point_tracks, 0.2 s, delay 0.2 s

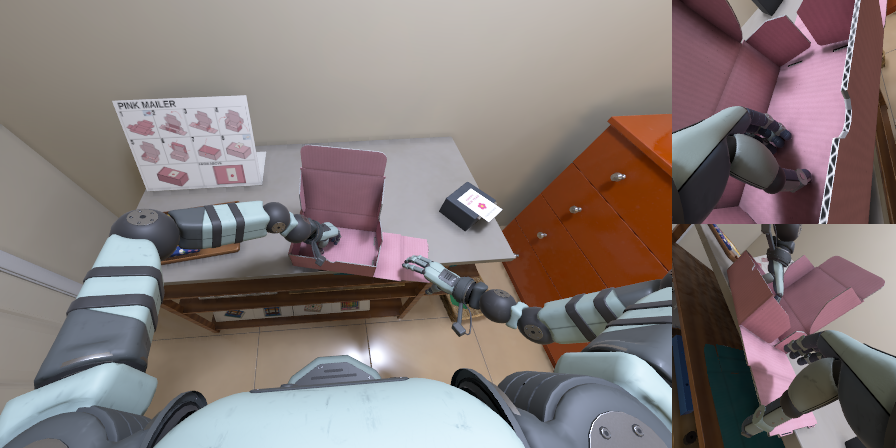R 227 151 696, -32 23 92, -63 -78 -2, 81, tips 13 -11 103, 17 89 104, 4 90 105, -11 90 102. L -23 70 774, -4 59 80, -71 55 -44, 40, tips 12 -13 105, 17 -66 105, 3 -66 105, -11 -66 102. Base. Head -4 56. Camera 1496, 0 -56 -83
0: (447.4, 275.4, 0.585)
1: (427.2, 290.9, 0.697)
2: (404.9, 263.1, 0.695)
3: (0.013, -0.011, 0.103)
4: (0.017, 0.089, 0.104)
5: (0.004, 0.090, 0.105)
6: (-0.011, 0.090, 0.102)
10: (328.1, 222.5, 0.677)
11: (320.4, 251.3, 0.761)
12: (334.5, 239.9, 0.787)
13: (0.012, -0.013, 0.105)
14: (0.017, -0.066, 0.105)
15: (0.003, -0.066, 0.105)
16: (-0.011, -0.066, 0.102)
base: (0.000, 0.000, 0.000)
head: (-0.070, 0.976)

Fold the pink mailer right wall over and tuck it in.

0: (455.3, 304.3, 0.580)
1: (426.6, 305.0, 0.701)
2: (413.0, 275.3, 0.682)
5: (0.003, 0.091, 0.105)
6: (-0.011, 0.091, 0.102)
10: (327.1, 226.3, 0.690)
11: (318.5, 254.9, 0.769)
12: (332.4, 244.1, 0.798)
14: (0.019, -0.065, 0.106)
15: (0.003, -0.066, 0.106)
16: (-0.011, -0.067, 0.102)
